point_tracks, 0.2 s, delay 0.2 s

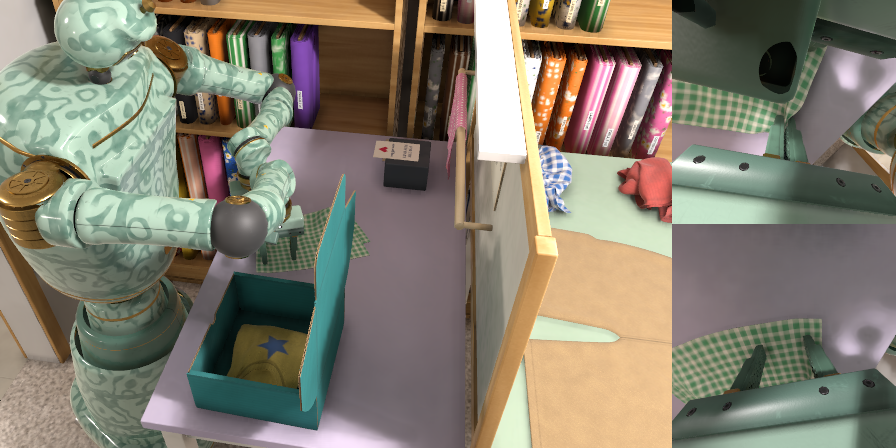R -126 70 1319, -1 75 67, -98 14 -17, 53. L -173 4 1385, 5 79 61, -97 17 -14, 4. Base. Camera 944, 0 -75 -66
0: (274.7, 213.8, 1.239)
1: (294.3, 252.2, 1.325)
2: (261.6, 257.2, 1.313)
10: (253.8, 181.8, 1.311)
11: (255.6, 225.5, 1.383)
12: (265.6, 223.7, 1.387)
base: (0.000, 0.000, 0.000)

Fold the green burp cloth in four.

0: (275.7, 215.5, 1.242)
1: (293.9, 254.0, 1.328)
2: (264.0, 258.5, 1.317)
10: (253.9, 181.9, 1.311)
11: (256.1, 225.4, 1.383)
12: (265.1, 223.9, 1.386)
